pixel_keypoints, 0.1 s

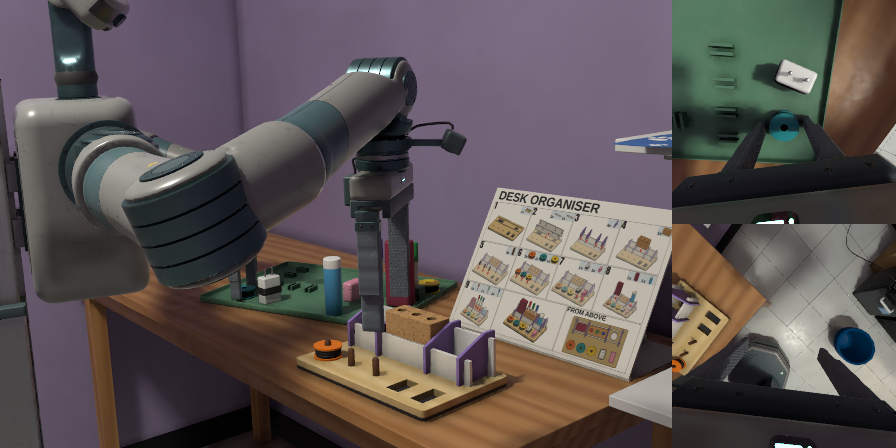R 63 96 1010, 5 98 20, -29 20 -94, 128. L -215 153 1946, 4 98 19, -35 20 -92, 70. Base. Camera 1269, -4 -98 -20

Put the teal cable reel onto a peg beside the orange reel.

R547472500 L405523500399605500416590500 B500500500
